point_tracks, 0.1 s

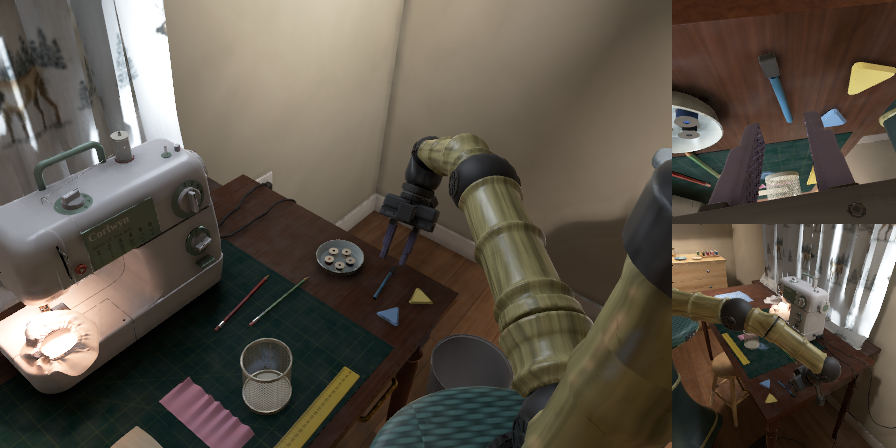R 120 67 1117, -34 94 8, 88 34 -32, 32. Camera 812, 7 -77 -64
0: (412.7, 201.0, 1.108)
1: (381.4, 250.8, 1.125)
2: (404.3, 259.8, 1.109)

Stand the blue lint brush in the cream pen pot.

0: (409.8, 211.6, 1.122)
1: (379.0, 260.5, 1.140)
2: (401.5, 269.6, 1.123)
